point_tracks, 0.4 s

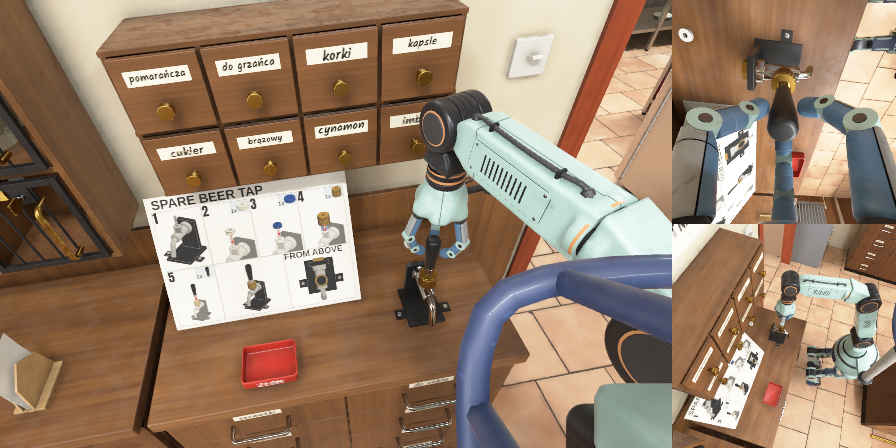R 179 39 701, 6 72 69, -24 69 -69, 31, tips 0 -24 147, 21 11 146, -21 12 146. Base. Camera 746, -6 -72 -69
0: (441.2, 193.7, 0.618)
1: (433.2, 234.1, 0.719)
2: (431.4, 254.3, 0.683)
3: (0.000, -0.024, 0.147)
4: (0.021, 0.011, 0.146)
5: (-0.021, 0.012, 0.146)
base: (0.000, 0.000, 0.000)

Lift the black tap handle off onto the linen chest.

0: (440.9, 194.5, 0.619)
1: (444.4, 239.8, 0.709)
2: (419.9, 249.7, 0.695)
3: (0.000, -0.025, 0.147)
4: (0.022, 0.012, 0.146)
5: (-0.022, 0.012, 0.146)
